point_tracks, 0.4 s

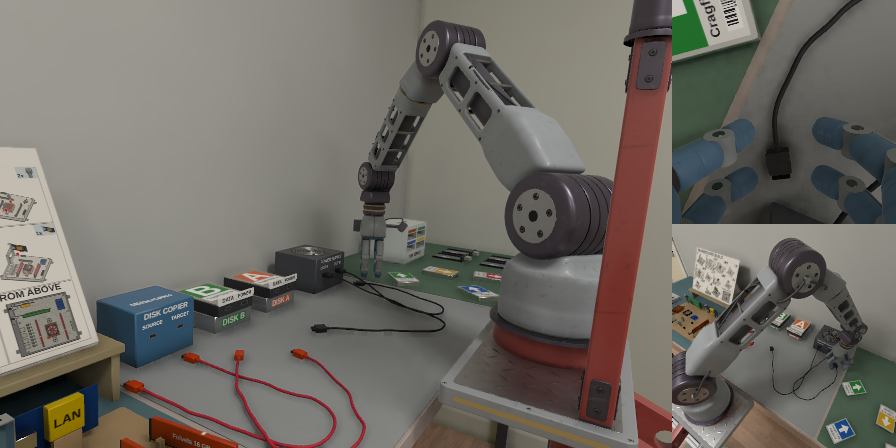R 94 123 1232, -5 99 15, -3 15 -99, 37, tips 18 -26 147, 18 27 146, -18 27 146, -18 -27 146. Base. Camera 346, 6 -99 -15
0: (372.2, 224.8, 1.215)
1: (369.2, 266.0, 1.260)
2: (370.0, 271.1, 1.204)
3: (0.018, -0.026, 0.147)
4: (0.018, 0.027, 0.146)
5: (-0.018, 0.027, 0.146)
6: (-0.018, -0.027, 0.146)
base: (0.000, 0.000, 0.000)

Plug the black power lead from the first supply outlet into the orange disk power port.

0: (370.5, 232.2, 1.224)
1: (366.9, 273.6, 1.262)
2: (368.9, 277.5, 1.222)
3: (0.018, -0.018, 0.145)
4: (0.018, 0.015, 0.143)
5: (-0.018, 0.014, 0.143)
6: (-0.018, -0.014, 0.143)
